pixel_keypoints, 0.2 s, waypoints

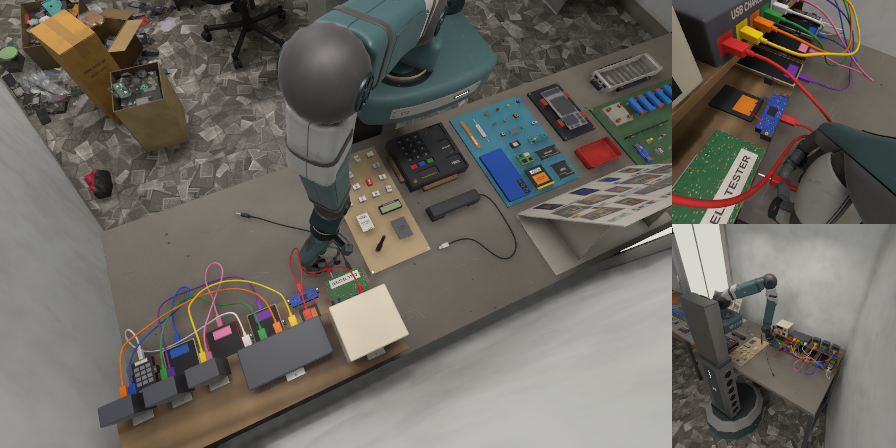R -18 113 877, 43 51 74, -89 37 26, 0, tips 16 36 106, 19 56 110, 6 45 63. Base. Camera 1690, 3 -38 -93

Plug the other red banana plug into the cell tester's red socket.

R468535498498564497488569501t504522485i505477481m500500501 B500500500
